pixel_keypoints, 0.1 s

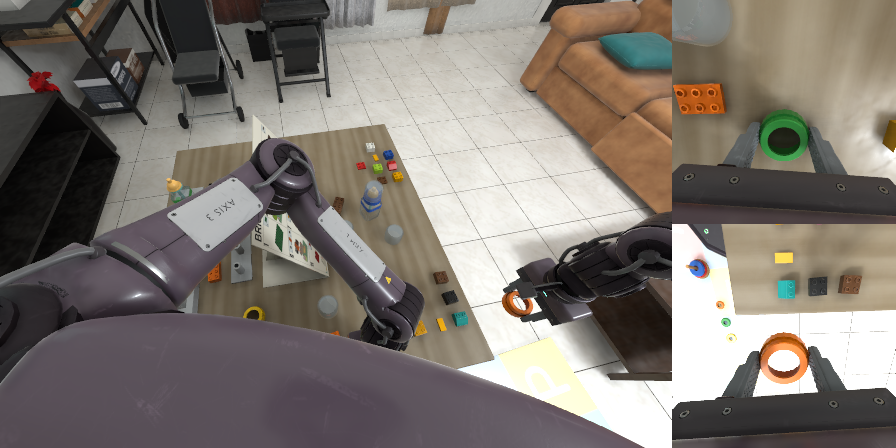R 405 175 555, -1 52 86, -25 -83 50, 54. L 85 305 635, -1 52 85, 98 -18 11, 54. Base. Head 14 57. Camera 716, 0 -52 -85

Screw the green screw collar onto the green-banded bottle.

R722592500690640503672594497 L540667465545668474521684467 B500500500
